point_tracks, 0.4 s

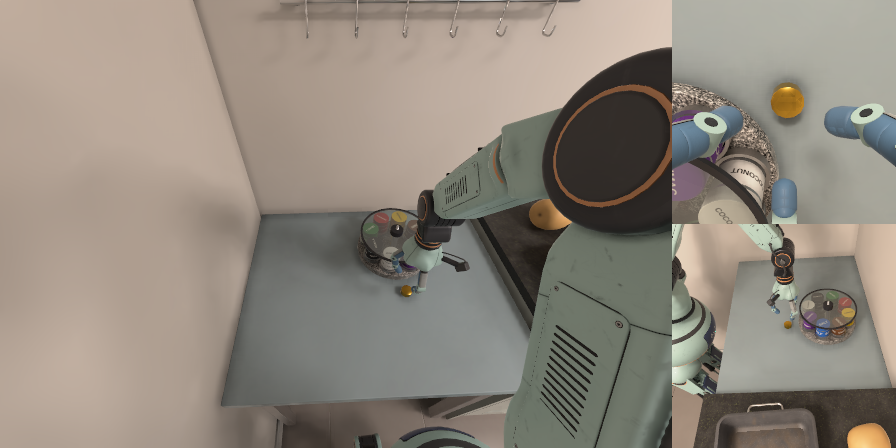R 206 138 686, 0 67 74, -88 35 -32, 58, tips 0 -37 146, 32 19 146, -32 19 147. Base. Camera 692, 0 -68 -74
0: (423.1, 247.5, 0.597)
1: (423.1, 268.6, 0.698)
2: (400.1, 280.7, 0.673)
3: (0.000, -0.037, 0.146)
4: (0.032, 0.019, 0.146)
5: (-0.032, 0.019, 0.147)
base: (0.000, 0.000, 0.000)

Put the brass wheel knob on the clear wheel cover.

0: (420.1, 257.1, 0.619)
1: (419.7, 275.5, 0.721)
2: (398.7, 289.2, 0.693)
3: (0.000, -0.038, 0.146)
